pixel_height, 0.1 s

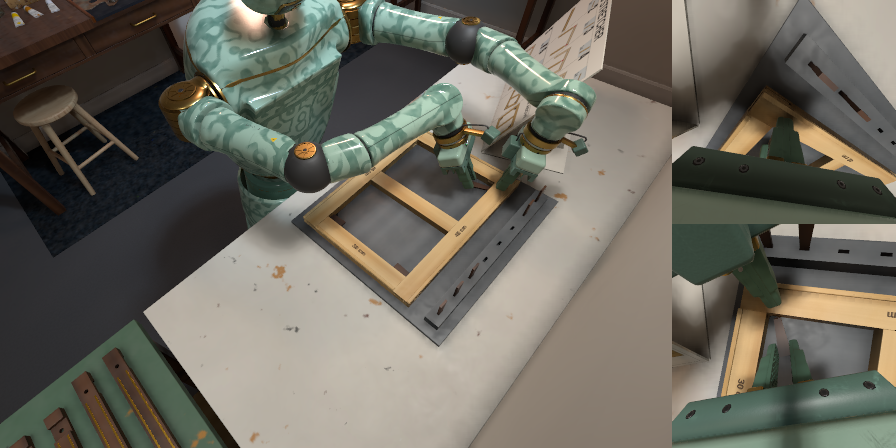R 258 660 562, 43 89 -17, -39 1 -92, 17. L 324 648 534, -23 97 -1, -33 -9 -94, 0. Base. Camera 688, -6 82 57, 100 7 0

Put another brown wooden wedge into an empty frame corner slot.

R470179029500500500483 L502184037500500500501 B500500500
